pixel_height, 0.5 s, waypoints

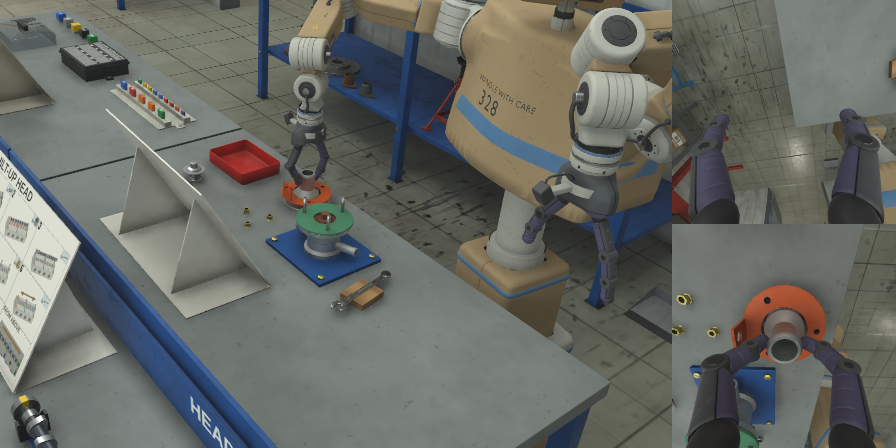R -13 892 1618, 0 100 0, 79 0 62, 34, tips 0 -25 146, 0 26 146. L 349 579 852, 0 100 0, -50 0 87, 126, tips 0 75 146, 0 -74 147. Base. Camera 961, 3 53 85, 100 -6 0

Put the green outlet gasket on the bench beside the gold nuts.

R306172080500500500515t500492500i500508500 L566261382 B500500500
